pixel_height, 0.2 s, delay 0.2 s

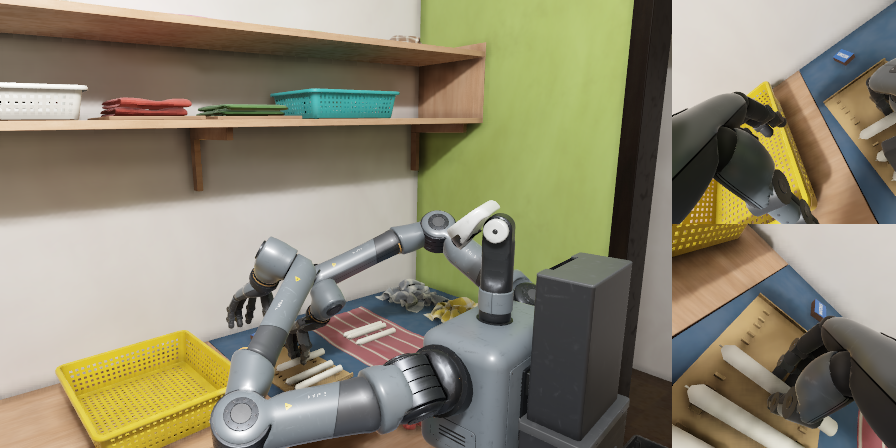R -109 618 1210, 0 100 1, -67 -1 74, 13, tips 16 32 123, 25 62 125, 6 62 125, -14 60 121. L -191 462 1059, 0 100 0, 69 0 -73, 96, tips 17 13 122, 29 -106 123, 6 -107 125, -18 -107 121. Base. Camera 663, 0 20 98, 100 2 0

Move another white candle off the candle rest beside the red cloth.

R298353055500500500487t501511497i500495499m500496499r500498499 L257326201 B500500500
